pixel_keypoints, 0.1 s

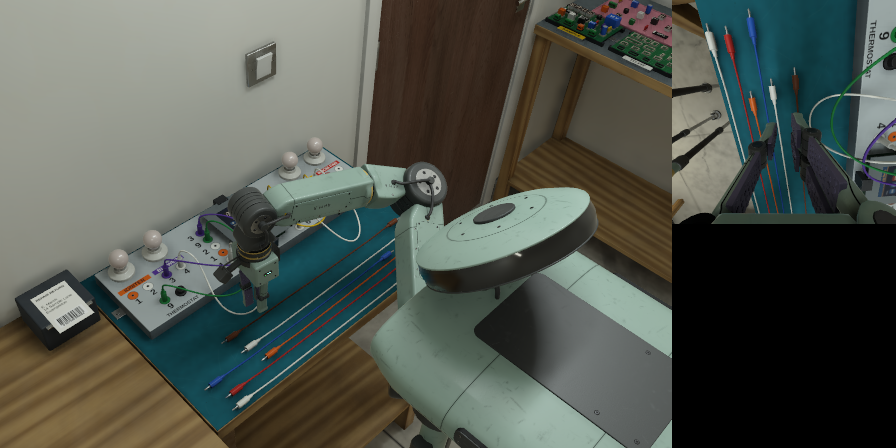R -157 152 1462, -4 70 71, -62 -58 54, 18. Base. Camera 2112, 5 -71 -70

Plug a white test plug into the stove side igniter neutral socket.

R418581504427647504414631503 B500500500
